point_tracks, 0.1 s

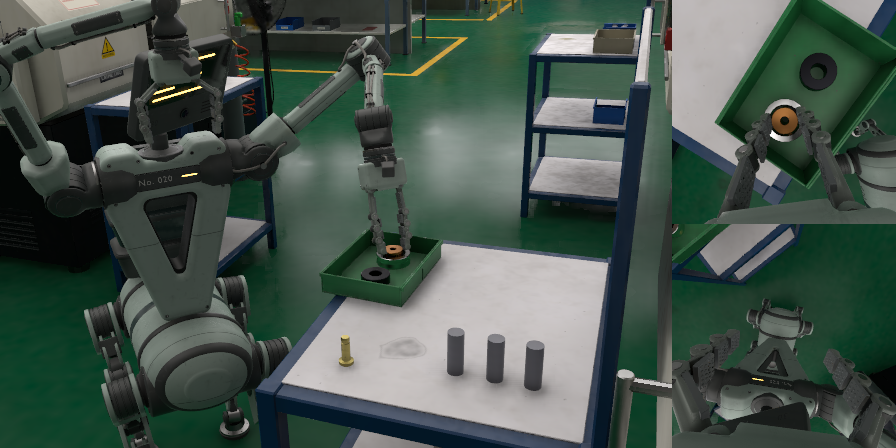R -288 -164 1403, 5 92 39, -92 19 -34, 116. L 112 36 1469, 16 99 6, -94 17 -30, 38. Camera 659, -5 -92 -39
0: (174.4, 72.9, 1.356)
1: (217.7, 130.8, 1.426)
2: (146.6, 141.8, 1.379)
10: (382.5, 181.2, 1.461)
11: (378.3, 243.7, 1.460)
12: (405.1, 238.5, 1.477)

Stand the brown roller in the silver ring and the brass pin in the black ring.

0: (174.4, 72.9, 1.356)
1: (217.7, 130.8, 1.426)
2: (146.5, 141.8, 1.379)
10: (382.5, 181.6, 1.461)
11: (374.5, 244.9, 1.458)
12: (408.8, 238.3, 1.480)
